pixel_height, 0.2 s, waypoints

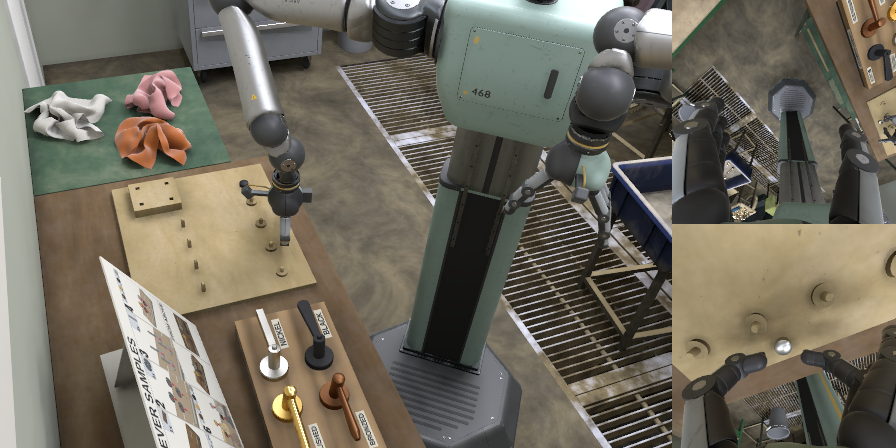R -46 1122 1179, -1 100 6, -5 -6 100, 34, tips 0 -27 129, 23 102 129, 0 25 131, -23 101 131. L 401 733 829, 0 100 0, -95 0 31, 126, tips 0 76 145, 23 -74 147, 0 -74 147, -23 -74 147. Base. Camera 1160, 4 68 73, 100 -6 0

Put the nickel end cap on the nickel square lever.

R285233026500500500499t500500500i500499501m500500500r500503497 L557217428500500500500 B500500500
